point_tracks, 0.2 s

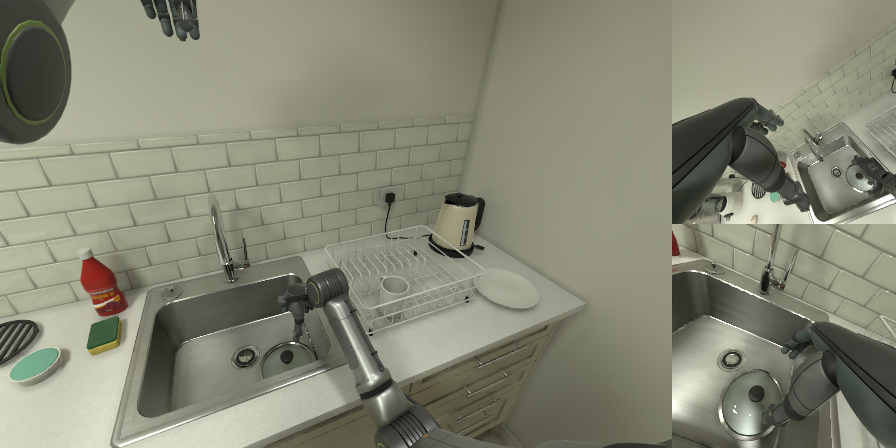R -126 279 824, -24 88 41, -34 -47 81, 96, tips 18 -1 148, 28 112 149, 8 112 149, -12 48 78, -26 46 70. L -223 -299 431, 0 88 48, 37 45 -81, 114, tips 18 13 147, 25 -124 148, 5 -124 149, -15 -125 145, -33 -123 122. Camera 842, 0 -87 -49
0: (299.0, 287.4, 0.775)
1: (295.7, 336.4, 0.777)
2: (287.0, 306.1, 0.871)
3: (0.018, -0.001, 0.148)
4: (0.028, 0.112, 0.149)
5: (0.008, 0.112, 0.149)
6: (-0.012, 0.048, 0.078)
7: (-0.026, 0.046, 0.070)
10: (163.3, -88.1, 0.373)
11: (183.7, 17.9, 0.377)
12: (188.1, 28.3, 0.486)
13: (0.018, 0.013, 0.147)
14: (0.025, -0.124, 0.148)
15: (0.005, -0.124, 0.149)
16: (-0.015, -0.125, 0.145)
17: (-0.033, -0.123, 0.122)

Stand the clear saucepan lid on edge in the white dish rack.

0: (296.8, 304.7, 0.802)
1: (289.9, 351.8, 0.802)
2: (286.7, 320.2, 0.901)
3: (0.018, 0.000, 0.148)
7: (-0.025, 0.046, 0.071)
10: (163.3, -88.0, 0.374)
11: (183.7, 17.9, 0.377)
12: (188.1, 28.3, 0.486)
